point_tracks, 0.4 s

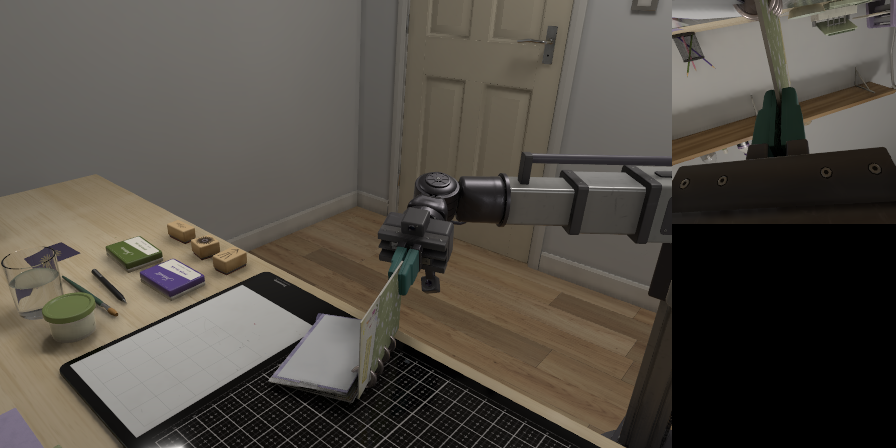R 84 71 705, -39 61 -70, 92 17 -36, 2. Base. Camera 468, 1 -91 -42
0: (423.3, 222.1, 0.788)
1: (390.6, 275.5, 0.709)
2: (406.8, 279.1, 0.701)
base: (0.000, 0.000, 0.000)

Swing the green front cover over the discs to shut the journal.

0: (387.1, 238.5, 0.738)
1: (349.7, 298.6, 0.657)
2: (365.1, 302.1, 0.650)
